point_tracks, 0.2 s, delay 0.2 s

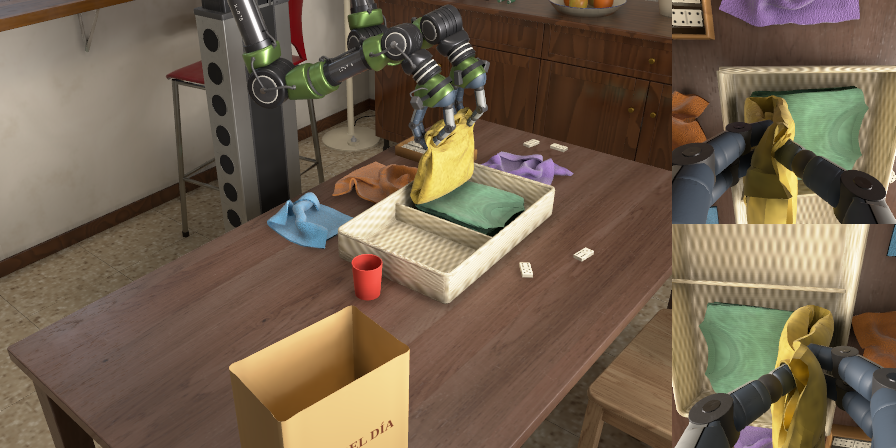R 227 -184 1588, 11 89 44, -83 -15 53, 2, tips 0 5 141, 12 23 145, -12 25 145. L 318 -244 1681, 13 88 45, 68 26 -69, 0, tips 0 0 142, 12 -14 147, -12 -20 144. Base. Camera 864, -4 -86 -51
0: (433.1, 89.1, 1.535)
1: (440.3, 141.5, 1.582)
2: (431.5, 140.6, 1.594)
3: (0.000, 0.005, 0.141)
4: (0.012, 0.023, 0.145)
5: (-0.012, 0.025, 0.145)
10: (466.7, 71.1, 1.627)
11: (472.1, 121.1, 1.675)
12: (465.3, 119.8, 1.688)
13: (0.000, 0.000, 0.142)
14: (0.012, -0.014, 0.147)
15: (-0.012, -0.020, 0.144)
base: (0.000, 0.000, 0.000)

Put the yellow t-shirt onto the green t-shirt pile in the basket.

0: (437.1, 95.7, 1.534)
1: (444.9, 148.0, 1.579)
2: (436.8, 147.3, 1.590)
3: (0.000, 0.024, 0.126)
4: (0.012, 0.002, 0.138)
5: (-0.012, 0.006, 0.139)
10: (470.3, 77.1, 1.627)
11: (476.7, 127.0, 1.673)
12: (469.9, 125.8, 1.687)
13: (0.000, -0.024, 0.126)
14: (0.012, 0.014, 0.134)
15: (-0.012, -0.007, 0.139)
